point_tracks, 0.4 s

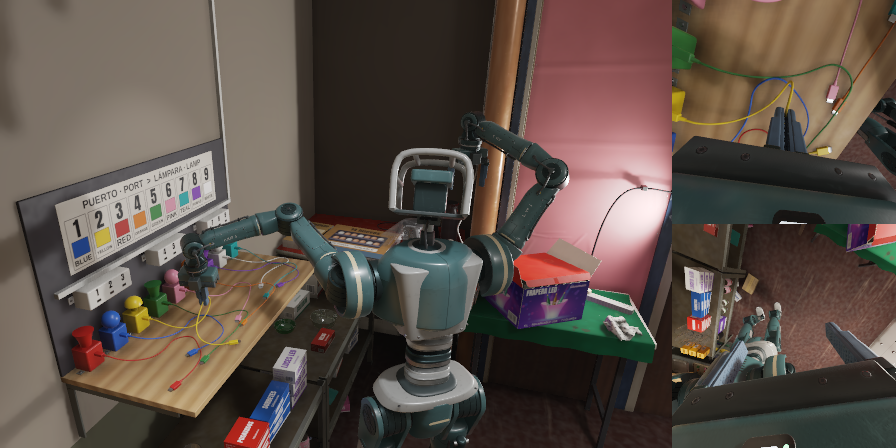R 439 -134 1534, 0 94 35, 96 -10 28, 110. L -419 244 1444, 2 86 51, 100 3 -8, 3. Base. Camera 827, 0 -94 -35
0: (469.1, 147.7, 1.492)
1: (448.1, 184.6, 1.516)
2: (482.0, 181.7, 1.552)
10: (196.3, 269.2, 1.383)
11: (206.4, 300.0, 1.443)
12: (199.3, 299.7, 1.445)
base: (0.000, 0.000, 0.000)

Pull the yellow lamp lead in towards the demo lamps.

0: (469.0, 147.7, 1.492)
1: (448.1, 184.6, 1.516)
2: (481.9, 181.7, 1.552)
10: (196.2, 286.5, 1.410)
11: (207.4, 316.6, 1.467)
12: (200.3, 315.5, 1.474)
